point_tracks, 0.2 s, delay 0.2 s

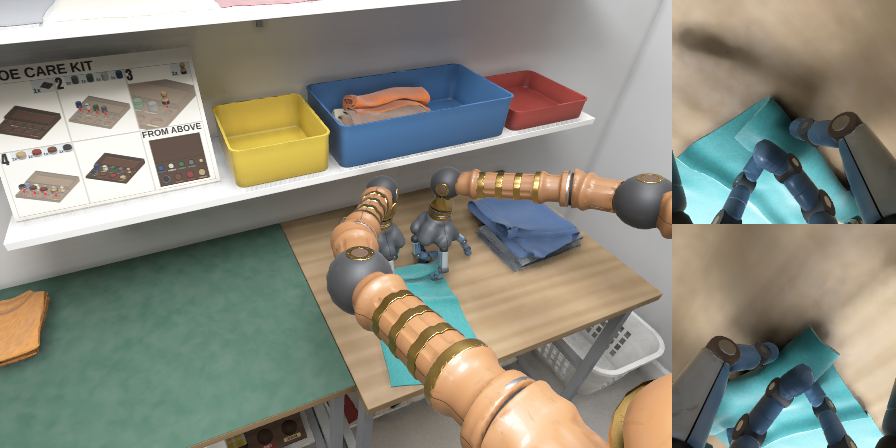R 266 117 1271, -6 79 62, 32 60 -73, 50, tips 0 -22 179, 139 0 161, 0 47 179, 22 0 138. L 125 137 1244, 4 76 64, -32 -60 73, 50, tips 0 22 179, 140 0 161, 0 -47 180, 23 0 138. Base. Camera 920, 1 -77 -64
0: (433.3, 231.3, 1.197)
1: (419.7, 255.2, 1.297)
2: (431.1, 270.9, 1.245)
3: (0.000, -0.022, 0.179)
4: (0.139, 0.000, 0.161)
5: (0.000, 0.047, 0.179)
6: (0.022, 0.000, 0.138)
10: (379.3, 239.5, 1.167)
11: (373.6, 262.3, 1.270)
12: (383.1, 278.7, 1.219)
13: (0.000, 0.022, 0.179)
14: (0.140, 0.000, 0.161)
15: (0.000, -0.047, 0.180)
16: (0.023, 0.000, 0.138)
base: (0.000, 0.000, 0.000)

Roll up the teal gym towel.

0: (433.3, 231.3, 1.197)
1: (419.7, 255.1, 1.297)
2: (431.1, 270.9, 1.245)
4: (0.140, 0.000, 0.160)
10: (379.3, 239.5, 1.167)
11: (374.2, 263.3, 1.266)
12: (382.5, 277.6, 1.222)
15: (0.000, -0.038, 0.179)
